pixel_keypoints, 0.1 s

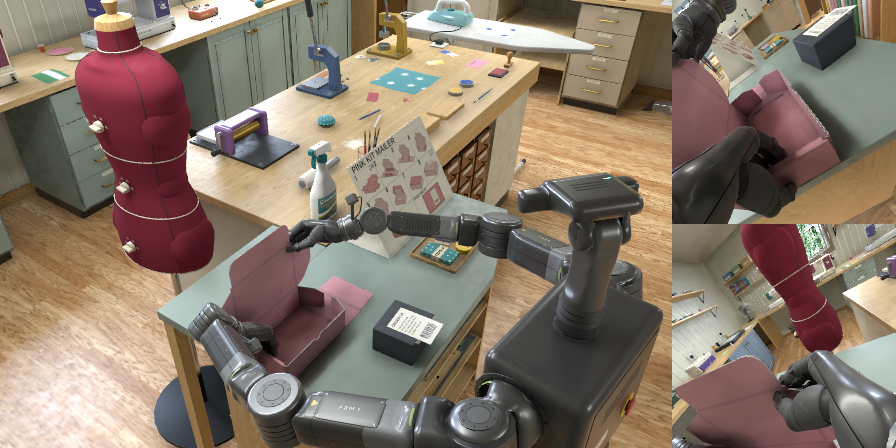R -113 68 1430, -69 67 -30, -68 -43 59, 0, tips 22 49 119, 23 60 125, 4 61 125, -12 62 122, -27 64 109. L -170 325 1363, 8 84 54, -58 48 -66, 19, tips 15 -33 123, 21 -67 125, 4 -68 125, -13 -68 121, -28 -65 109. Base. Camera 1920, -2 -82 -58

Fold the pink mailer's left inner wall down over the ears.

R487497505457549505452544505t498520489i497482493m500492497r500495498l500499500 L419648501424710504431700497t503476490i499516495m500509497r500504499l500500500 B500500500
